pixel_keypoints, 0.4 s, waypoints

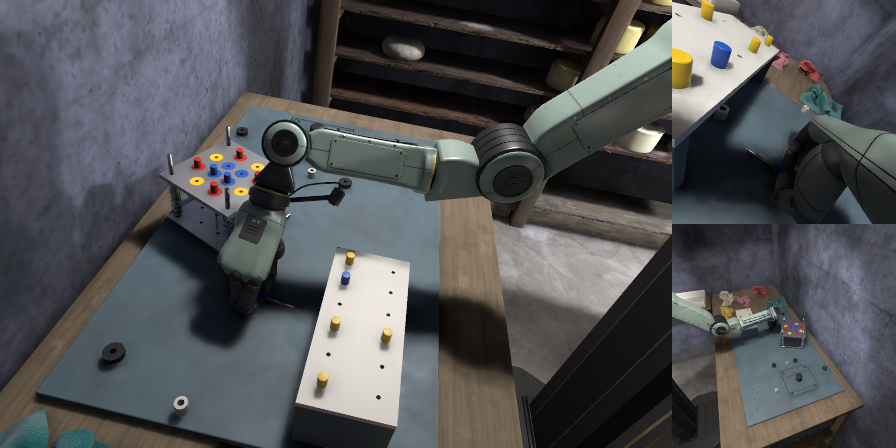R -131 126 751, -12 74 66, -36 58 -73, 0, tips 22 41 129, 25 68 131, 8 52 90, -13 48 80. Base. Camera 1493, 12 -75 -66

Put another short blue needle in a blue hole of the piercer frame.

R422529492424601490420610495t500503498i501496498m500500494r500500494
